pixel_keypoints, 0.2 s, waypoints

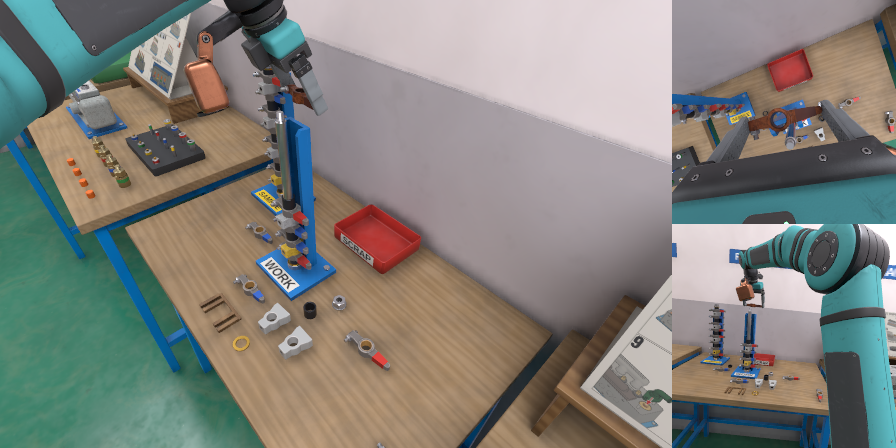R -54 -212 613, 34 55 76, 53 55 -64, 98. Base. Camera 633, 0 -76 -65

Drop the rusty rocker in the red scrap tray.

R466223597478307570501343579 B500500500
